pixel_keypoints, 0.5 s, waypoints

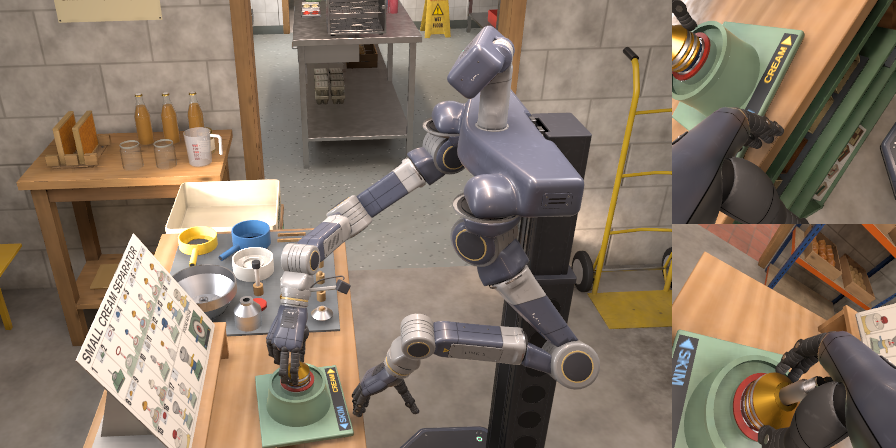R -87 312 1445, 1 88 48, -24 47 -85, 54, tips 15 13 124, 24 81 125, 6 82 125, -9 41 63, -21 39 57. L 114 396 1447, 25 87 42, 89 -4 -45, 96, tips 15 12 123, 21 -106 124, 4 -106 125, -13 -107 122, -28 -104 102. Base. Camera 1093, -2 -87 -49

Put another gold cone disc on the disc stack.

R456647500464695502453731498t500498500i500502500m500503500r500500501l500500501 L539705500576773500527767500 B500500500
